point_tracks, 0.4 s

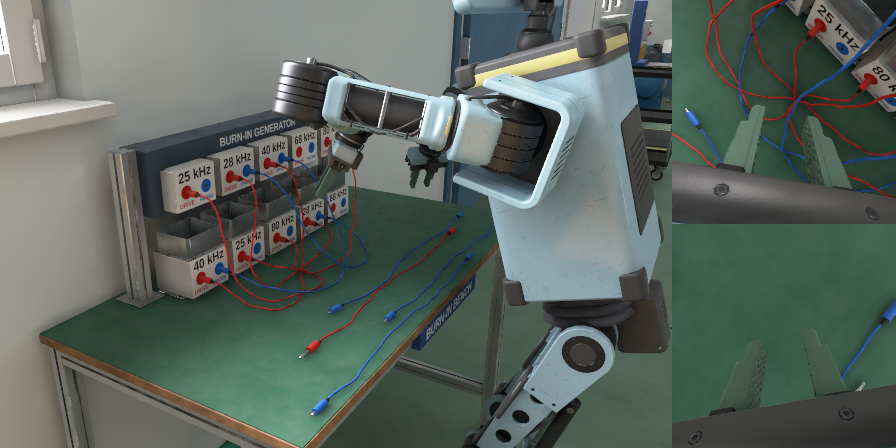R 241 -119 1736, -13 67 73, 95 -12 28, 34. L -32 -77 1345, -47 83 30, -3 -36 93, 34. Base. Camera 624, 0 -94 -35
0: (429.0, 149.8, 1.648)
1: (410.3, 182.5, 1.728)
2: (427.4, 180.5, 1.743)
10: (346.1, 141.7, 1.309)
11: (320.4, 185.1, 1.370)
12: (320.6, 192.4, 1.320)
base: (0.000, 0.000, 0.000)

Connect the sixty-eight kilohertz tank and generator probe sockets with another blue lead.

0: (432.5, 150.1, 1.665)
1: (418.8, 181.0, 1.756)
2: (437.3, 180.6, 1.756)
10: (347.1, 159.1, 1.303)
11: (319.2, 203.9, 1.351)
12: (325.0, 211.6, 1.303)
